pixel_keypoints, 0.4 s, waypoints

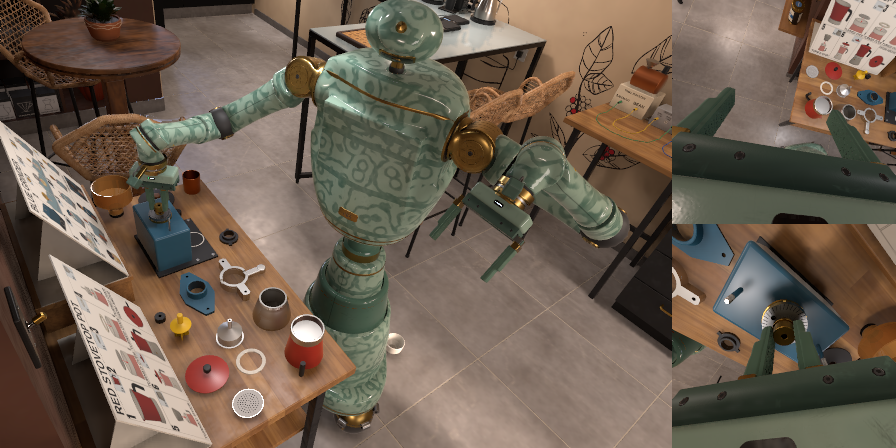R -480 -51 1269, -14 75 64, -99 -12 -7, 24. L 224 53 838, -63 77 13, -63 -59 51, 110. Base. Camera 1005, 14 -76 -63

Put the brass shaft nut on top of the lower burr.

R318419503329474503317472503 L668465500 B500500500
